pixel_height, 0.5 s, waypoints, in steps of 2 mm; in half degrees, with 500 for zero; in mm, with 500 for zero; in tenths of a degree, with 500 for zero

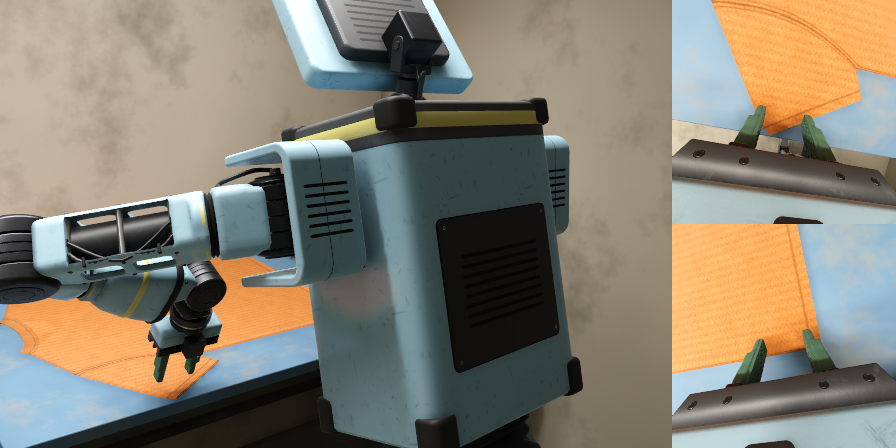R 47 595 1475, -31 88 35, 76 1 64, 50. L -238 596 1089, -24 93 29, 78 0 63, 49. Base. Camera 1437, 2 27 96, 100 -8 0

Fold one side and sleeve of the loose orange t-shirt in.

R333309408500500500500 L173380409500500500500 B500500500
